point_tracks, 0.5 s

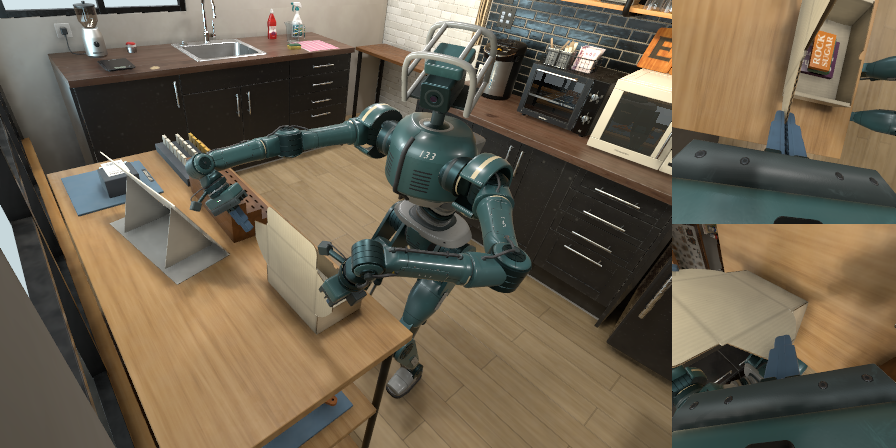R -252 8 1116, 54 78 31, -76 30 57, 0. L -6 178 917, -32 53 78, 77 -33 54, 2. Base. Camera 875, 7 -80 -60
0: (219.8, 191.7, 1.079)
1: (248.7, 224.7, 1.110)
2: (244.2, 226.8, 1.122)
10: (350.5, 277.4, 0.823)
11: (336.0, 297.1, 0.922)
12: (328.7, 301.2, 0.911)
base: (0.000, 0.000, 0.000)

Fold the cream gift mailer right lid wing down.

0: (231.6, 188.1, 1.097)
1: (259.2, 221.2, 1.127)
2: (254.7, 223.2, 1.139)
10: (361.6, 268.4, 0.853)
11: (340.2, 291.8, 0.942)
12: (336.3, 297.1, 0.928)
